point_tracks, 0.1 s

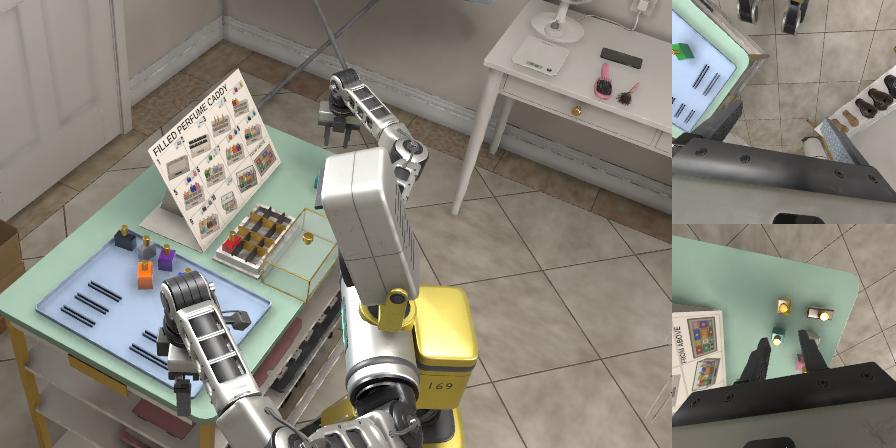R 1 -222 2123, -11 63 77, 99 13 3, 40. L -244 254 1295, -12 72 69, 4 69 -72, 110. Base. Camera 2207, 12 -72 -69
0: (340.4, 107.9, 2.031)
1: (324.2, 139.3, 2.122)
2: (346.2, 142.3, 2.124)
10: (185.7, 331.8, 1.213)
11: (182.8, 411.4, 1.248)
12: (190.1, 345.3, 1.342)
base: (0.000, 0.000, 0.000)

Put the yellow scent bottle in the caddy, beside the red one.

0: (340.5, 107.8, 2.066)
1: (325.4, 138.0, 2.160)
2: (346.9, 141.9, 2.158)
10: (185.6, 331.8, 1.213)
11: (182.8, 411.4, 1.248)
12: (190.1, 345.4, 1.342)
